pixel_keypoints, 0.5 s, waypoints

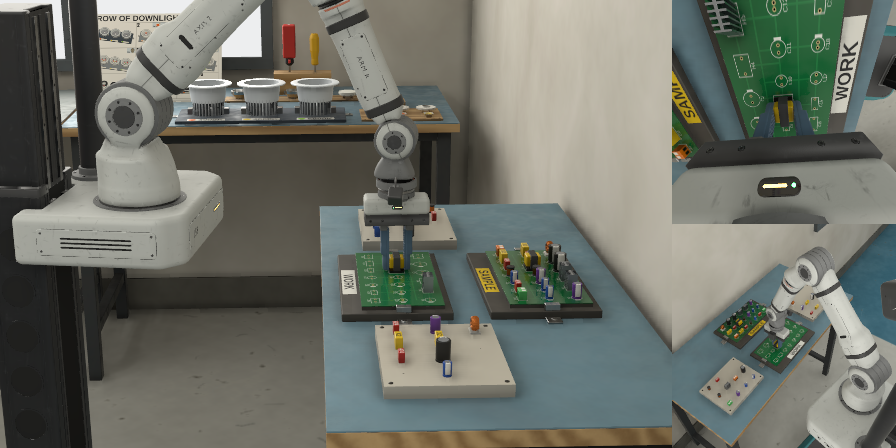R 106 67 1968, 2 96 29, -100 2 -2, 25. Base. Camera 680, -1 -96 -29

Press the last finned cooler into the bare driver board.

R559450499576548499542548499 B500500500
